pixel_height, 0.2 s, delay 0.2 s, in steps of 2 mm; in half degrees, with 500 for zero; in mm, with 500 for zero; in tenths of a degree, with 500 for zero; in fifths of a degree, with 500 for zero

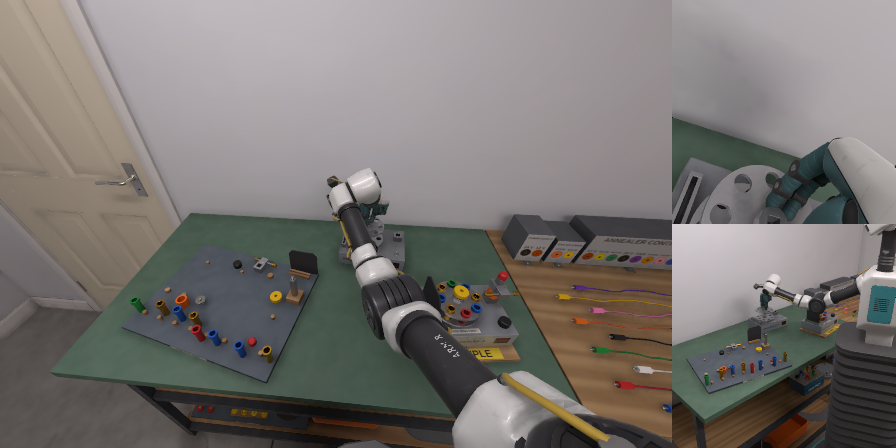R 106 526 676, -1 100 2, 45 -2 89, 22, tips 14 23 125, 24 61 127, 6 60 126, -10 43 56, -22 41 51. Base. Head -22 38. Camera 1524, 0 62 78, 100 0 0

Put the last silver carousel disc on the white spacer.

R367224490500500500485t504520495i497487496m500494497r500500500l501500500 B500500500
